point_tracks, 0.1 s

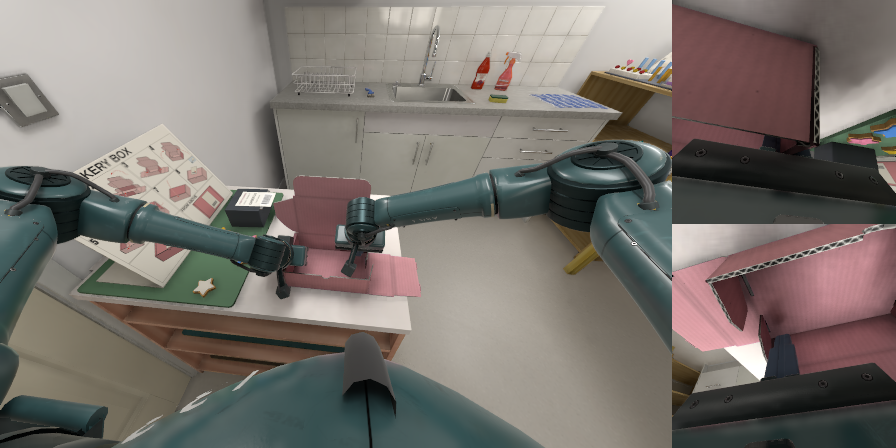R 60 75 611, 5 42 91, -99 -8 9, 0. L -120 88 642, 7 14 99, -99 -7 8, 9. Base. Head 6 43. Camera 534, 0 -73 -69
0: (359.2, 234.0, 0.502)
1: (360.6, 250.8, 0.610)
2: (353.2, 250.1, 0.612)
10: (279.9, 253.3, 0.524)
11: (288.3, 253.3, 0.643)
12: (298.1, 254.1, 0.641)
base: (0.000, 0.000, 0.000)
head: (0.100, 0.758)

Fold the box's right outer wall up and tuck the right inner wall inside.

0: (366.1, 235.0, 0.502)
1: (366.2, 251.5, 0.610)
2: (358.8, 250.8, 0.612)
10: (279.9, 253.2, 0.524)
11: (288.7, 253.3, 0.643)
12: (297.7, 254.0, 0.641)
